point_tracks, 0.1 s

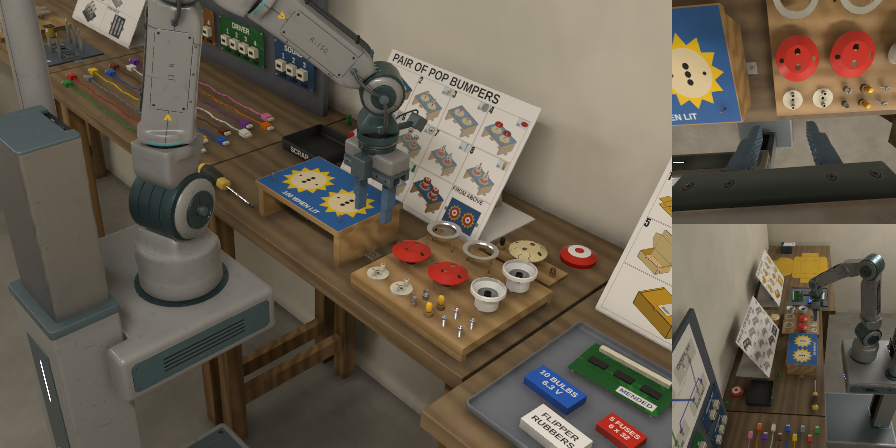R 65 -26 1340, -3 84 53, 67 41 -62, 52. Base. Camera 821, 1 -85 -53
0: (376.2, 145.7, 1.276)
1: (357.9, 199.5, 1.363)
2: (387.0, 216.3, 1.318)
base: (0.000, 0.000, 0.000)

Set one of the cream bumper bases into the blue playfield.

0: (377.1, 169.7, 1.294)
1: (359.5, 221.2, 1.381)
2: (388.1, 238.4, 1.336)
